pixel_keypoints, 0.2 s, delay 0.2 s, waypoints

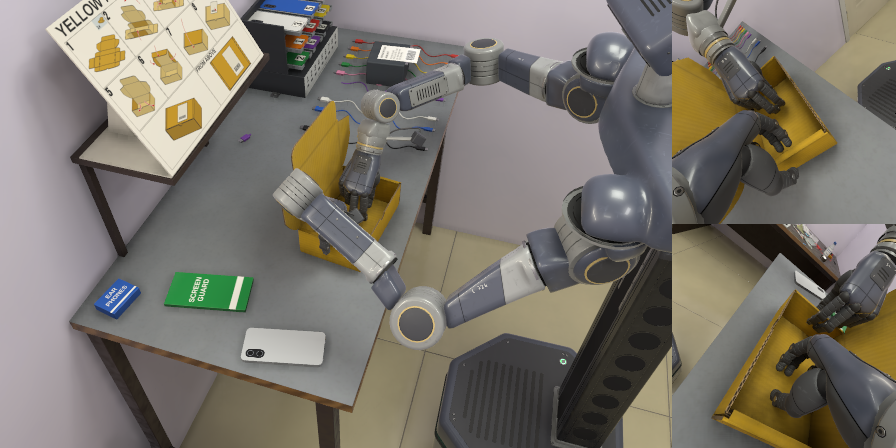R 67 -34 1382, 3 69 73, -43 67 -61, 27, tips 15 26 124, 24 68 125, 6 69 125, -10 41 62, -22 40 57. L -10 38 1268, -2 75 67, -43 60 -68, 30, tips 15 -23 124, 24 -69 125, 6 -68 125, -10 -40 62, -22 -39 57. Base. Camera 1005, -2 -69 -73

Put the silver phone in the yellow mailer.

R531388467535440471525462467t500498500i500502500m500500500r500499503l501499503 L493446462490525467499497470t500500500i500499500m500499500r500500504l501500502 B501500500
